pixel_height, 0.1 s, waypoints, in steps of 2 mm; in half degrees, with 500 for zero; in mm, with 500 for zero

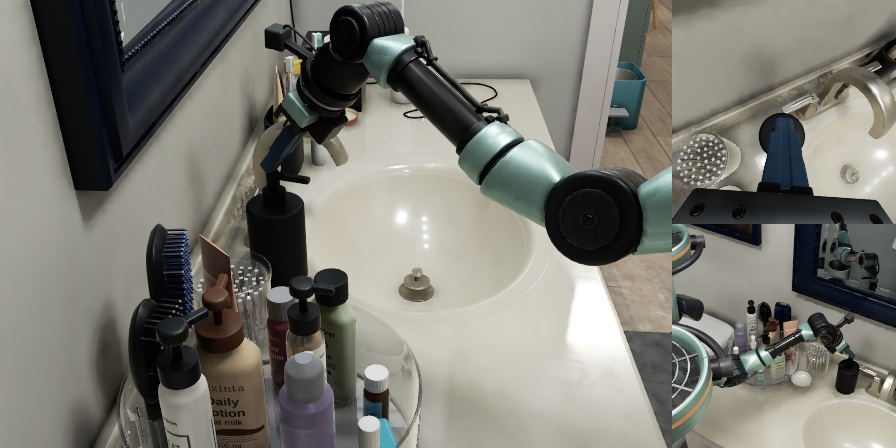R -92 397 837, -49 78 38, 62 0 79, 0. Camera 1351, -1 51 86, 100 3 0

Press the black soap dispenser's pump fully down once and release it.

R269152483499498498500
